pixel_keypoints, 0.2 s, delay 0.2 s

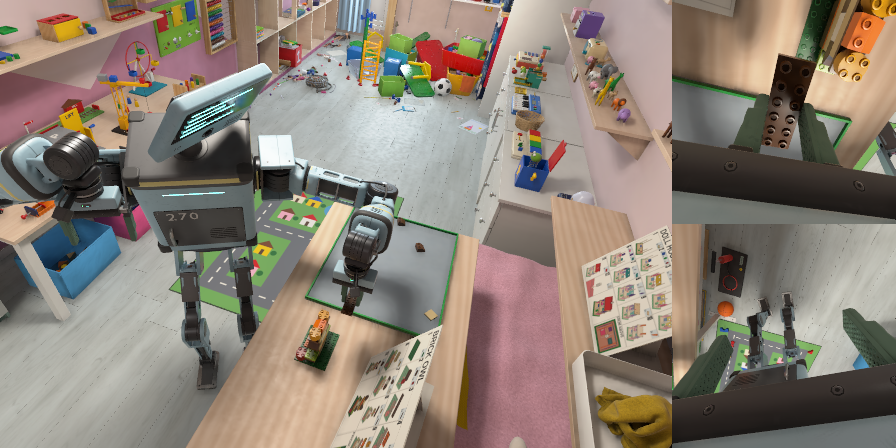R -516 28 914, -8 76 65, -98 7 -19, 110. L 44 213 1160, -7 75 66, -95 -26 18, 31. Base. Camera 1081, 8 -76 -65

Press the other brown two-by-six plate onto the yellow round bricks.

R252453500 L490588468484629468491632472 B500500500
